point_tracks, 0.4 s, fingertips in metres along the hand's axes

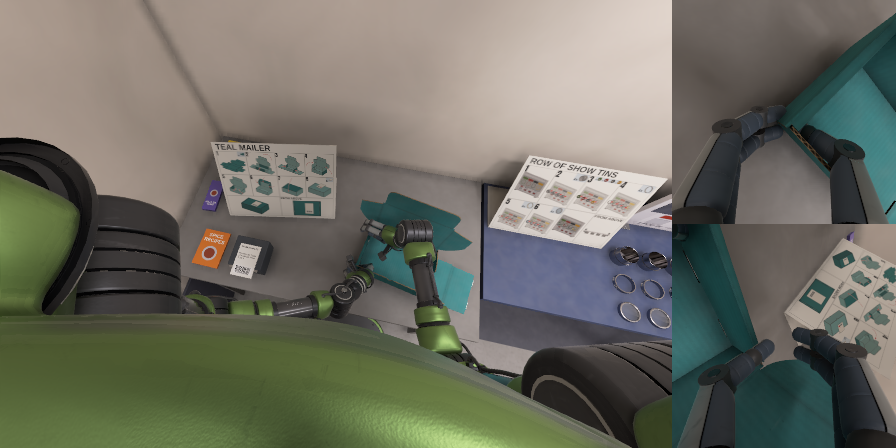R 112 22 940, -62 -18 76, -59 -54 -61, 20, tips 0 -19 145, 12 18 147, -12 18 147. L 75 158 979, 0 -14 99, 93 -35 -5, 0, tips 0 10 141, 12 -6 144, -12 -8 142. Base. Camera 1002, 0 -39 -92
0: (395.0, 237.2, 0.849)
1: (370.4, 232.4, 0.952)
2: (364.5, 226.3, 0.928)
3 thumb: (0.000, -0.019, 0.145)
4 index: (0.012, 0.018, 0.147)
5 middle: (-0.012, 0.018, 0.147)
10: (359.2, 278.4, 0.860)
11: (358.7, 266.1, 0.978)
12: (353.5, 268.1, 0.979)
13 thumb: (0.000, 0.010, 0.141)
14 index: (0.012, -0.006, 0.144)
15 middle: (-0.012, -0.008, 0.142)
base: (0.000, 0.000, 0.000)

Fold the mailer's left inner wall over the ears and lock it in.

0: (394.4, 237.4, 0.855)
1: (370.0, 232.6, 0.959)
2: (364.1, 226.6, 0.934)
10: (358.5, 278.6, 0.866)
11: (358.0, 266.3, 0.985)
12: (352.8, 268.2, 0.986)
13 thumb: (0.000, -0.012, 0.130)
14 index: (0.012, 0.013, 0.135)
15 middle: (-0.012, 0.006, 0.137)
